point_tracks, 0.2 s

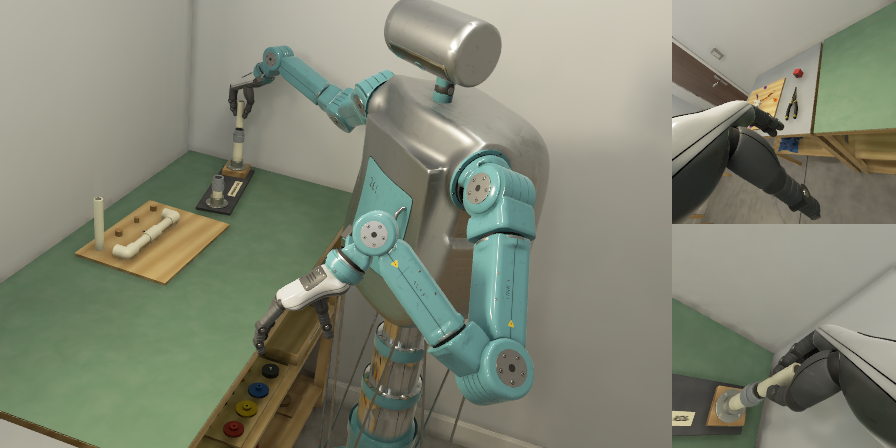R -284 -331 2142, -15 86 48, -82 -38 42, 13, tips 16 31 124, 21 61 125, 4 59 125. L -66 183 1159, -13 87 48, 92 -7 39, 96, tips 15 12 123, 21 -106 124, 4 -106 125. Base. Camera 988, 13 -87 -48
0: (243.0, 72.8, 2.084)
1: (243.8, 113.5, 2.135)
2: (235.2, 110.0, 2.149)
3: (0.016, 0.031, 0.124)
4: (0.021, 0.061, 0.125)
5: (0.004, 0.059, 0.125)
10: (302.2, 274.3, 1.102)
11: (327.1, 331.6, 1.182)
12: (259.3, 341.4, 1.137)
13: (0.015, 0.012, 0.123)
14: (0.021, -0.106, 0.124)
15: (0.004, -0.106, 0.125)
base: (0.000, 0.000, 0.000)

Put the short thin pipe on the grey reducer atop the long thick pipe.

0: (242.9, 73.7, 2.085)
1: (242.1, 113.6, 2.139)
2: (236.8, 111.5, 2.147)
3: (0.016, 0.043, 0.121)
4: (0.020, 0.053, 0.123)
5: (0.004, 0.054, 0.124)
10: (302.1, 274.3, 1.102)
11: (327.0, 331.6, 1.182)
12: (259.3, 341.4, 1.137)
